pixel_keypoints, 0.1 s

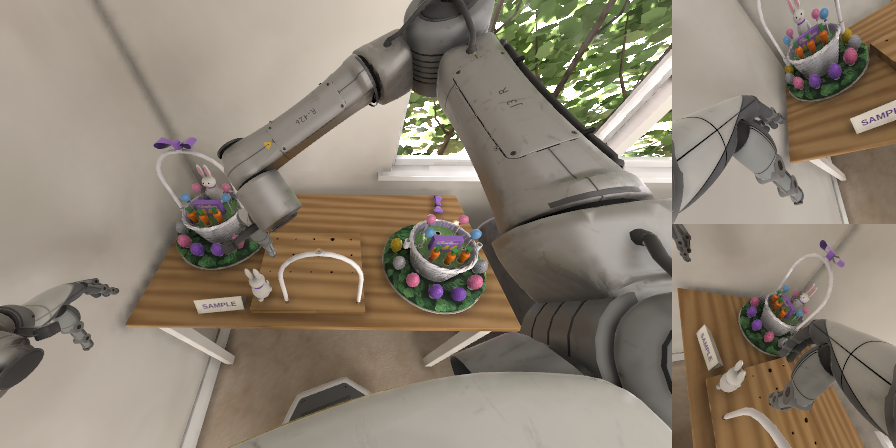R -183 48 561, 1 65 76, -66 -56 50, 60, tips 12 13 134, 26 88 135, 7 89 136, -10 44 71. L -542 211 523, -1 66 76, 30 72 -63, 104, tips 9 10 133, 25 -112 135, 6 -113 135, -11 -113 131. Base. Head -17 49. Camera 719, 0 -66 -75

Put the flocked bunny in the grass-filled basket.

R396504515424564517402536509t500499500i500500500m500500500r500500500 L217602500255677500274599500 B500500500 E501500
